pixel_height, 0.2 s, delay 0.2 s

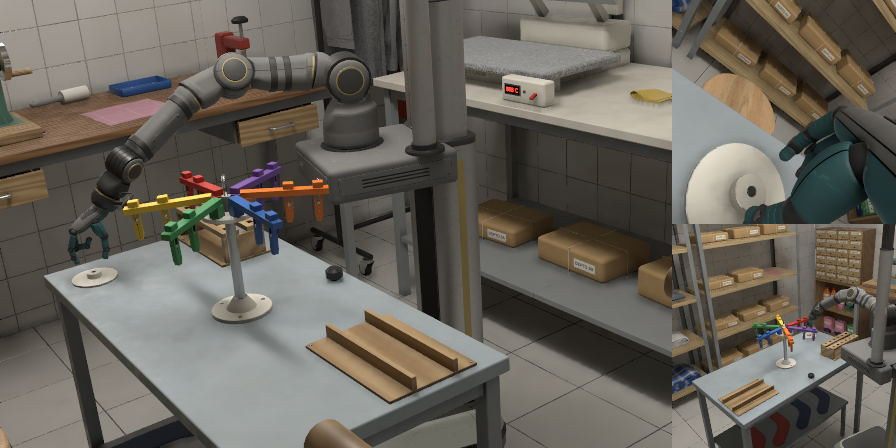R -602 722 1851, 0 100 0, -95 0 -31, 30, tips 13 10 104, 13 69 105, 5 36 62. Base. Camera 775, -3 35 94, 100 9 0

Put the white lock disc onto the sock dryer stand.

R093270019501501499501t500500500i500500500m500500499 B500500500
